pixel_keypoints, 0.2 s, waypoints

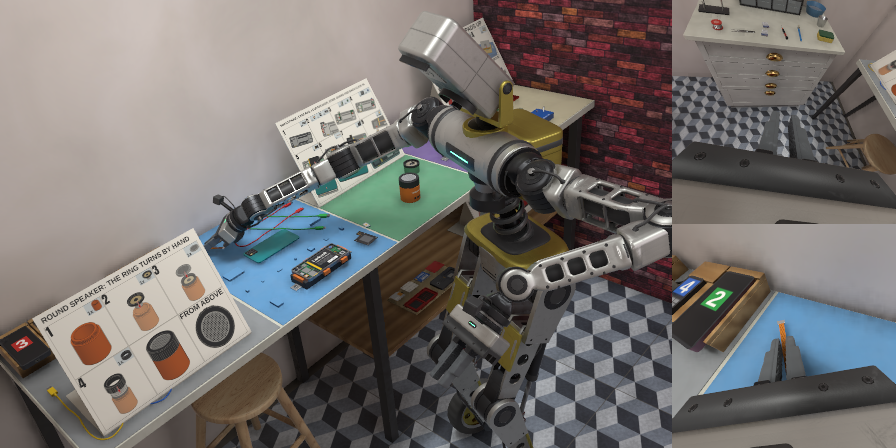R -382 63 2056, -72 53 46, 13 -55 83, 7. L 188 271 1218, -61 79 3, -49 -41 77, 14. Base. Camera 1125, -13 -84 -53

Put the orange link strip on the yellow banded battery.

R405490496378528493379522490 L646647500 B500500500
